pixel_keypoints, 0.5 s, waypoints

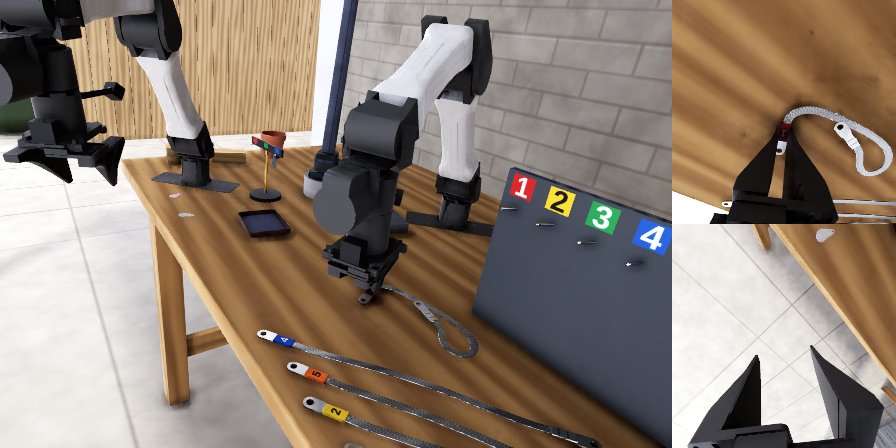R -380 -73 675, -8 87 48, 100 6 6, 65. L 57 93 661, -8 90 44, 86 28 -43, 12. Camera 367, 9 -91 -41

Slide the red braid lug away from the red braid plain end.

R246321483229439467283437502 L508457544509566539493559533
